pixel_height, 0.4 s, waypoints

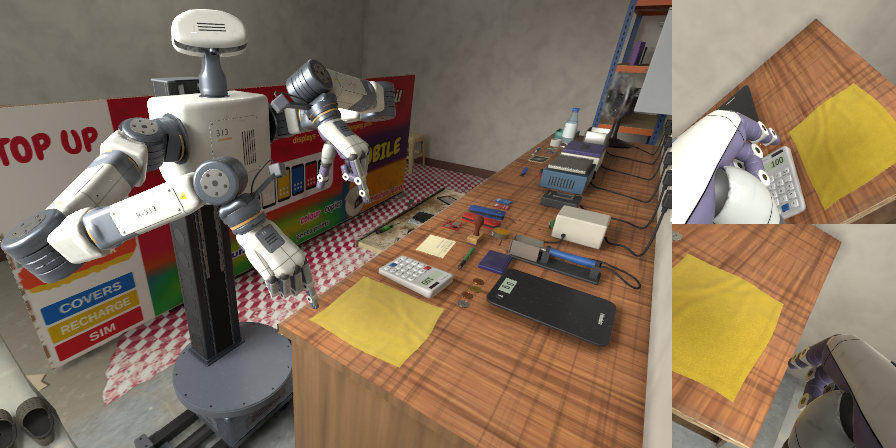R -74 391 562, 4 96 26, 79 13 -60, 72, tips 15 -12 123, 16 105 124, 6 43 74, -10 40 67, -21 39 60. L 21 266 725, 0 100 0, -78 0 62, 72, tips 15 12 123, 15 -106 124, 6 -43 74, -10 -40 66, -21 -39 60. Base. Camera 622, 1 43 90, 100 -2 0

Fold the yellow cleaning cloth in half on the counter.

R318272238503503499499t500500500i500500500m500500499r500500500l500500500 L342189357t500500500i500500500m500500500r500500500l500500500 B500500500
